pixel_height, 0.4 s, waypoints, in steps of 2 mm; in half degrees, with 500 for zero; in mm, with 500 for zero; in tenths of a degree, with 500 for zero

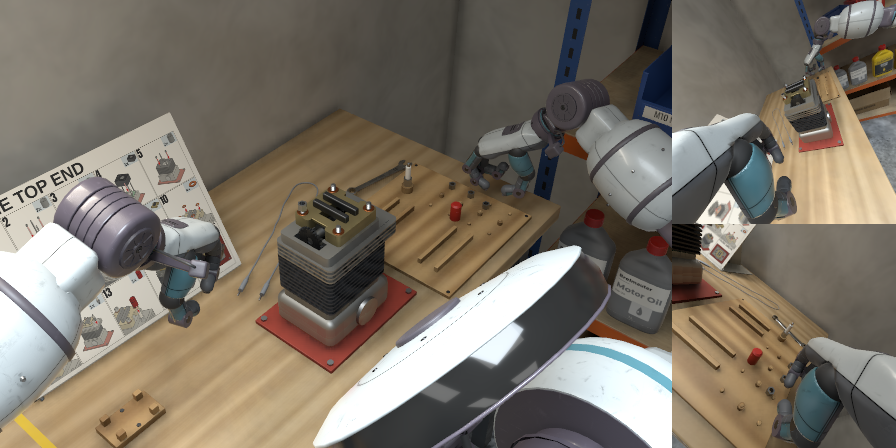R 300 927 1193, 1 100 1, -86 0 52, 10, tips 24 36 133, 26 80 135, 9 54 93. L -194 739 717, -1 100 0, -27 0 -96, 12, tips 24 -35 134, 26 -81 136, 9 -54 93. Base. Camera 1786, -1 65 76, 100 1 0

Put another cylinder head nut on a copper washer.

R486202419500500501501t500500500i500500500m500500500 L197300523t500501500m500500500 B500500500
